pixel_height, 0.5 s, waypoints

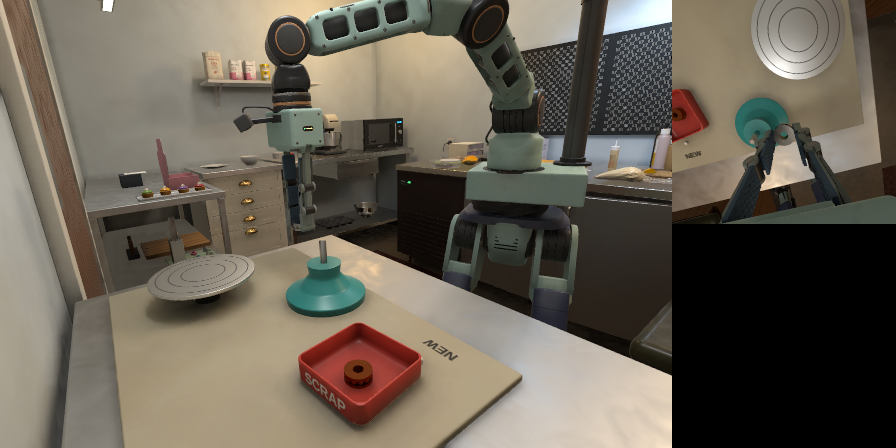R -71 159 598, 0 100 1, -57 -1 82, 32. Camera 306, -1 28 96, 100 5 0

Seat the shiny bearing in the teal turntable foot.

R320219152500495500488
